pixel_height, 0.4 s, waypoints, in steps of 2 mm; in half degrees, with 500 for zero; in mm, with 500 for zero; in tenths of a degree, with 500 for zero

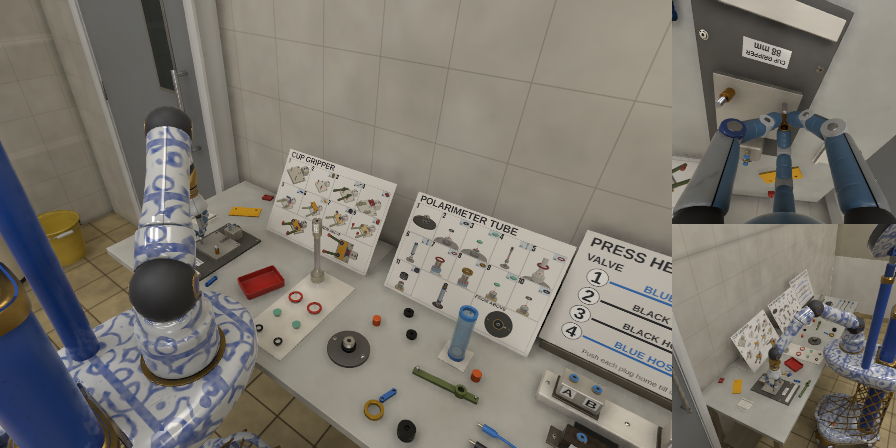R -429 759 1044, 2 100 8, -62 -5 78, 8, tips 0 -11 146, 11 6 146, -11 6 145. Base. Camera 1631, 1 57 82, 100 -2 0

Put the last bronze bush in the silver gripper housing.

R199232434500500500492t500514493i482490489m517491489 B500500500
